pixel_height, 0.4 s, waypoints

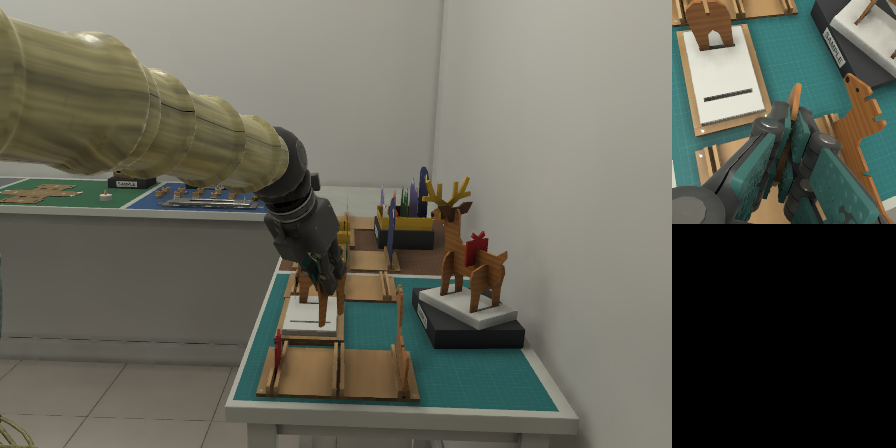R -2 292 815, 32 80 51, 85 0 -53, 4. Camera 428, 1 25 97, 100 -3 0

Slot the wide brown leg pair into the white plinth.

R318265136500550500496
